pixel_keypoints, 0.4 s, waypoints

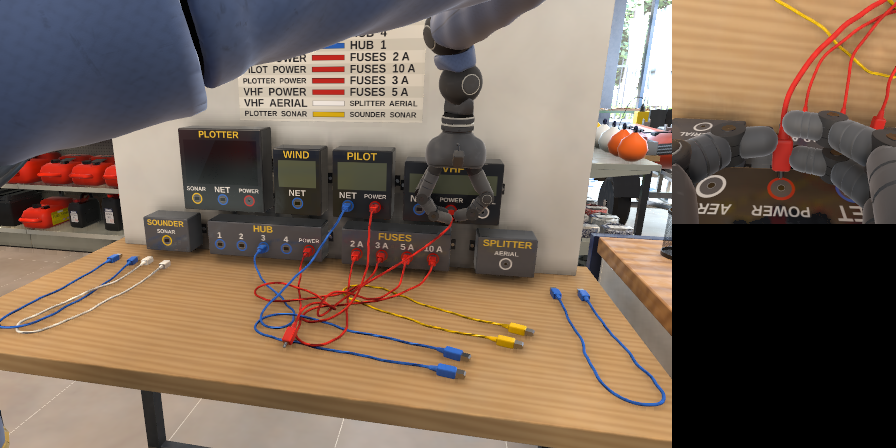R 230 -9 979, 1 94 35, -97 -7 22, 6, tips 0 -17 159, 15 8 161, -15 15 160. Base. Camera 413, 0 -96 -28

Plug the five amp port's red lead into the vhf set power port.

R616405502617493503607492502t500524484i500480486m500479488 B500500500
